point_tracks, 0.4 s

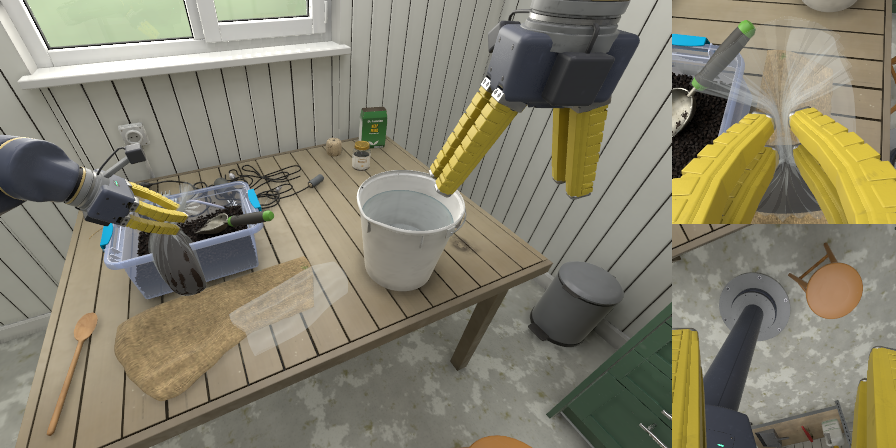R 187 -40 358, 0 76 65, 100 2 -2, 110. L -319 -9 646, 53 30 79, 61 51 -60, 9. Camera 754, 0 -76 -65
0: (548.4, 72.4, 0.281)
1: (443.6, 185.9, 0.360)
2: (561.2, 187.9, 0.357)
10: (112.2, 197.3, 0.551)
11: (179.1, 222.4, 0.637)
12: (174.6, 215.1, 0.654)

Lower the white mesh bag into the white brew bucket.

0: (548.9, 72.5, 0.280)
1: (443.9, 186.0, 0.359)
2: (561.5, 188.0, 0.356)
10: (113.2, 189.8, 0.543)
11: (180.3, 216.1, 0.631)
12: (176.2, 209.8, 0.646)
